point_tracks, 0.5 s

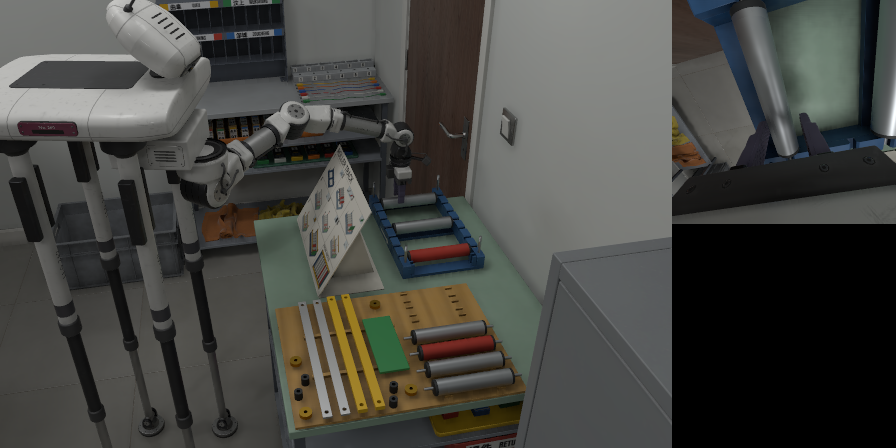R 210 -94 2173, 1 84 54, 18 53 -83, 43. Base. Camera 1169, -2 -84 -54
0: (399.5, 162.7, 2.108)
1: (395.5, 190.1, 2.199)
2: (400.6, 199.6, 2.147)
base: (0.000, 0.000, 0.000)

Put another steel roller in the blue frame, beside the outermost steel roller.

0: (405.3, 170.8, 2.001)
1: (400.7, 198.8, 2.094)
2: (406.6, 210.0, 2.037)
